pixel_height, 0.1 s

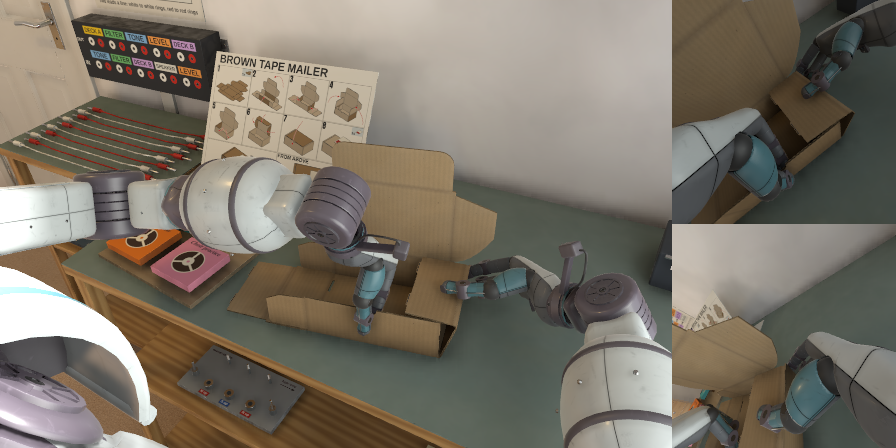R 164 651 693, -92 32 21, 32 32 89, 44, tips 40 16 152, 23 107 154, 9 54 91. L 13 664 643, -11 96 -25, -42 -28 -86, 0, tips 21 -39 152, 26 -57 151, 6 -57 150. Base. Camera 710, -4 59 81, 100 6 0

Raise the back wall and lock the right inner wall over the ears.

R455290049501501499502t482497500i499498500m500500500 L369321036500500501500t503471490i502512495m500500500 B500500500
